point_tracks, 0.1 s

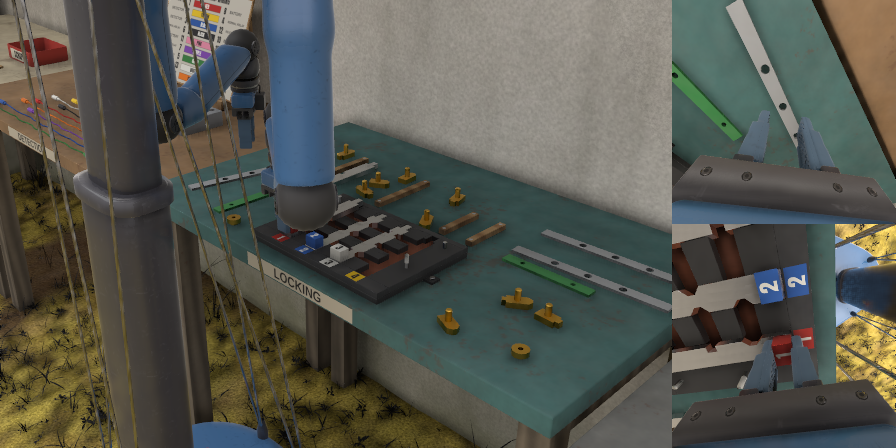R -92 -2 1628, 2 89 46, -72 33 -60, 22. L -210 -199 1928, 0 90 45, 4 -45 89, 37. Base. Camera 769, 0 -90 -44
0: (285.9, 166.7, 1.573)
1: (296.9, 218.6, 1.641)
2: (281.0, 225.5, 1.615)
10: (243.5, 89.6, 1.874)
11: (247.9, 134.6, 1.953)
12: (244.5, 143.1, 1.902)
base: (0.000, 0.000, 0.000)

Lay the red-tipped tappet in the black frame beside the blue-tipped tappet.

0: (286.4, 166.5, 1.573)
1: (293.3, 220.2, 1.635)
2: (285.7, 223.5, 1.622)
10: (243.4, 89.6, 1.874)
11: (247.8, 134.6, 1.953)
12: (244.5, 143.1, 1.902)
